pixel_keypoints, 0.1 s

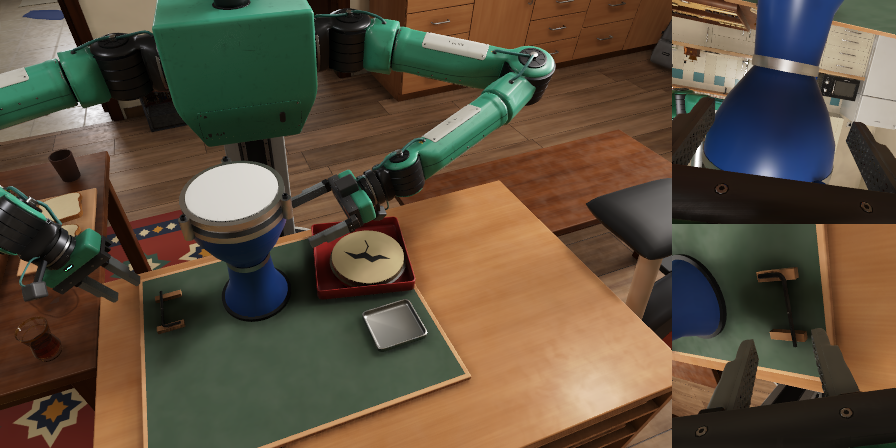R -391 115 840, 50 55 67, -81 57 14, 44. L -57 -8 867, -90 43 -7, 35 63 -69, 108. Base. Camera 753, -4 -74 -68

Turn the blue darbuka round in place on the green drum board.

done
